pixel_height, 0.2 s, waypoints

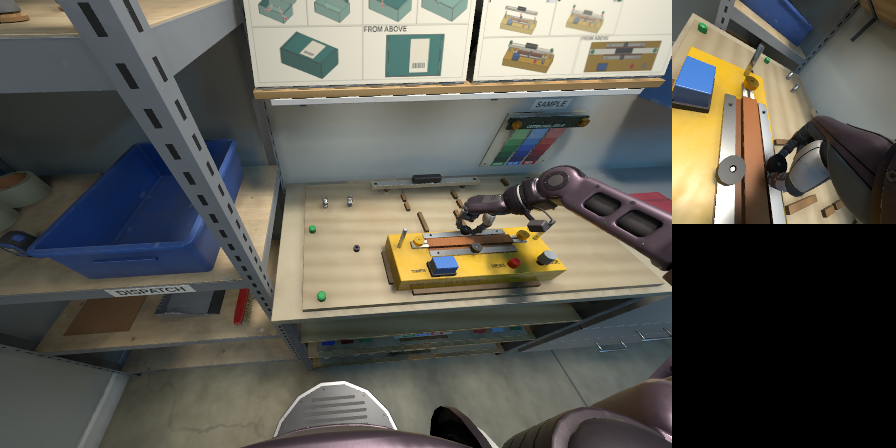R 337 444 374, 0 100 0, -81 0 58, 12, tips 11 22 104, 13 55 106, 5 38 58, -8 34 53, -18 34 48. Base. Camera 546, 0 75 66, 100 0 0

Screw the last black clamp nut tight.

R466227103500500500506t503496500i499504500m500500500r500500500l500500500
